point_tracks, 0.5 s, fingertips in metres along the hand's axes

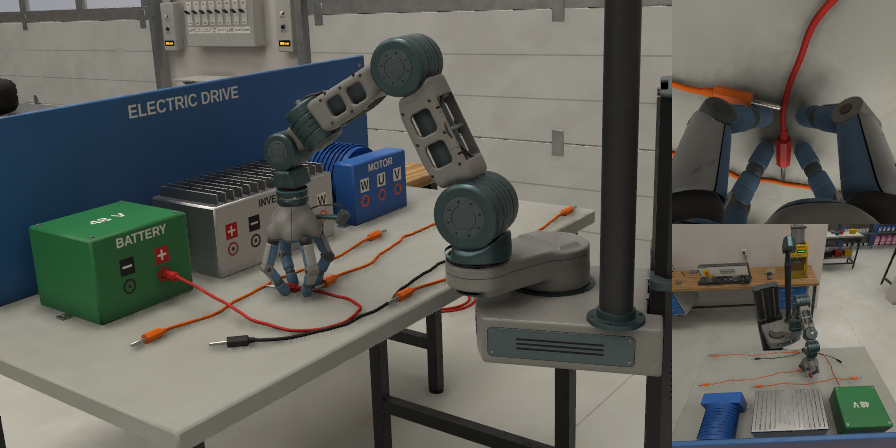R -69 114 1705, 7 96 27, -90 18 -41, 41, tips 0 -30 157, 30 0 157, 0 30 157, -30 0 157. Base. Camera 1431, -6 -96 -27
0: (293.7, 222.2, 1.673)
1: (313.2, 279.6, 1.718)
2: (283.8, 286.1, 1.693)
3 thumb: (0.000, -0.030, 0.157)
4 index: (0.030, 0.000, 0.157)
5 middle: (0.000, 0.030, 0.157)
6 ring: (-0.030, 0.000, 0.157)
base: (0.000, 0.000, 0.000)

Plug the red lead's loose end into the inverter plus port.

0: (293.7, 222.8, 1.673)
1: (307.2, 281.5, 1.713)
2: (290.0, 285.3, 1.698)
3 thumb: (0.000, -0.017, 0.157)
4 index: (0.018, 0.000, 0.157)
5 middle: (0.000, 0.020, 0.157)
6 ring: (-0.020, 0.000, 0.157)
